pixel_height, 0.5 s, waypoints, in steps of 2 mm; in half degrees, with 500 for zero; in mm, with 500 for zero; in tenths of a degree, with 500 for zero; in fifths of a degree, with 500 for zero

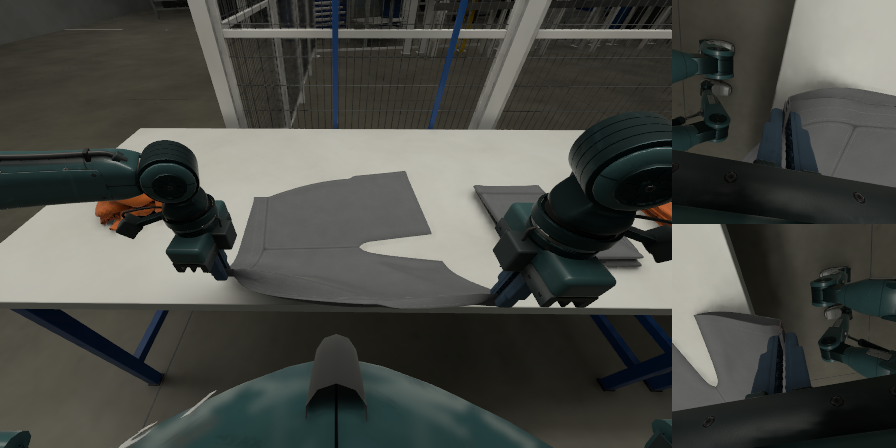R 229 319 183, -1 100 1, -1 1 -100, 5. L -205 390 271, 0 100 -1, 1 1 100, 6. Base. Head 0 45. Camera 1289, 0 71 71, 100 0 0

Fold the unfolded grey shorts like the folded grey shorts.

R508300486500500500495 L219275450500500500498 B500500500
